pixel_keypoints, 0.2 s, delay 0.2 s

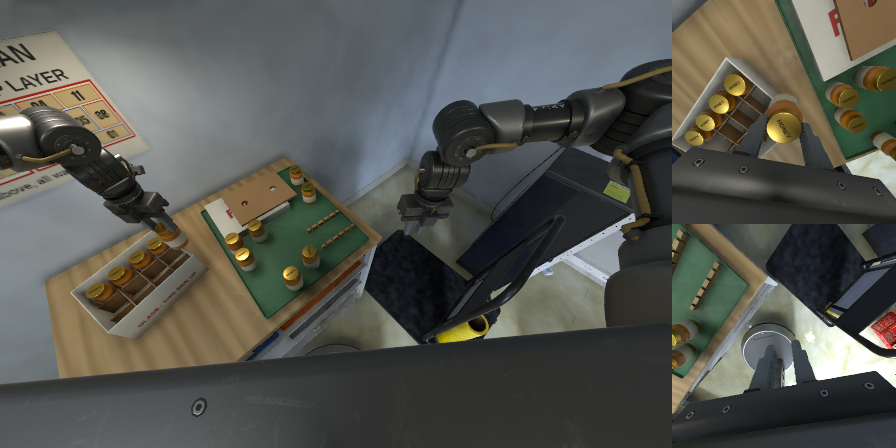R 207 15 607, 0 58 82, 100 -7 5, 22. L -485 7 627, 0 57 82, 100 3 -2, 45. Base. Head -5 55. Camera 727, 0 -57 -82

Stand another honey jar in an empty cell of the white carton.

R590463500 L268466484314509486296508486 B500500500
